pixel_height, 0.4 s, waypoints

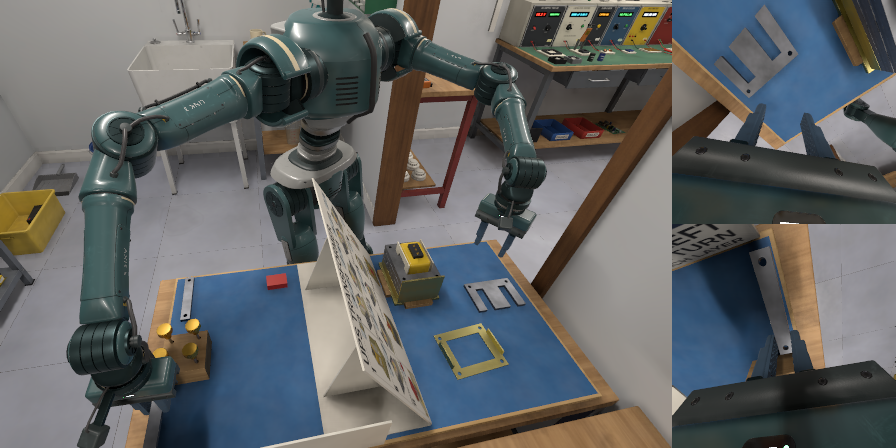R -282 638 242, 1 100 4, -99 1 -16, 20. L 399 589 603, 0 100 0, -75 0 66, 50. Base. Camera 693, 3 66 75, 100 -4 0

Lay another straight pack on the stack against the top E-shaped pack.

R180373137517505503489 L490244104 B500500500
